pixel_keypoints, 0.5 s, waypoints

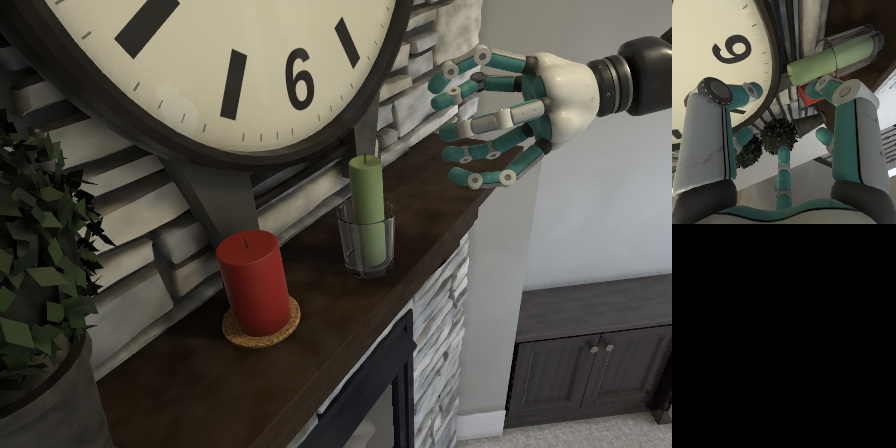R 131 -109 523, -95 22 23, 1 75 -66, 88, tips 0 -52 146, 50 -16 147, 31 42 147, -30 42 146, -49 -16 146. Camera 1989, -10 -85 -52

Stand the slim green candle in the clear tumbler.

R743287461618294469639383457t500500500i500500500m500500500r500500500l499500500
